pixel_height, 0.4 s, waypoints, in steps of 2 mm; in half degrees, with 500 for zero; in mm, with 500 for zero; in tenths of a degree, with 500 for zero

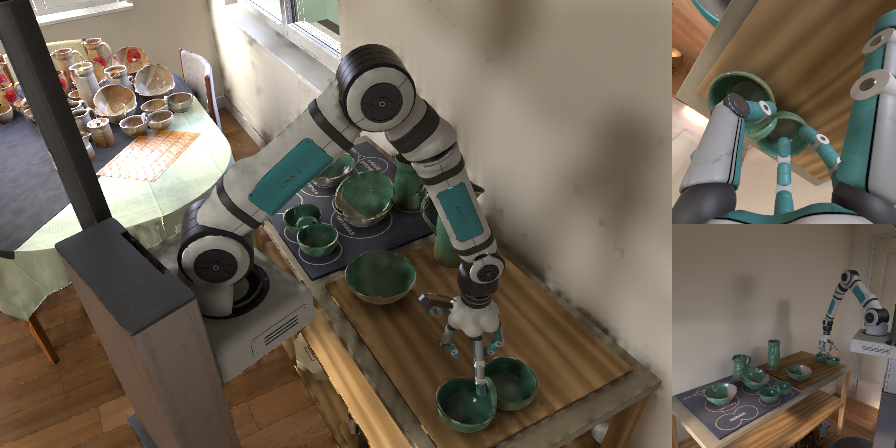R 225 936 763, 0 100 1, 95 0 32, 41, tips 0 -29 146, 113 -37 129, 17 23 147, -17 23 147, -109 -35 133. Base. Camera 1900, -4 61 79, 100 6 0

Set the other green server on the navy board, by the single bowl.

R490372475499516500499t500500500i500500500m500500500r500500500l496499496 B500500500
